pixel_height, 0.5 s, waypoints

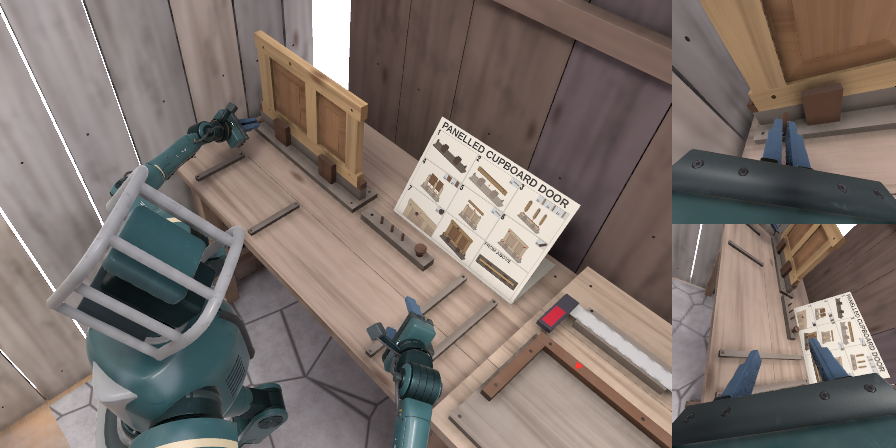R 136 945 577, -2 46 89, 45 -79 42, 67. L -248 1081 1356, 60 38 70, 53 47 -71, 7. Base. Camera 1170, 1 75 66, 100 -1 0

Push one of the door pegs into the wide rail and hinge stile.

R400317224 L257116088501496494493 B500500500
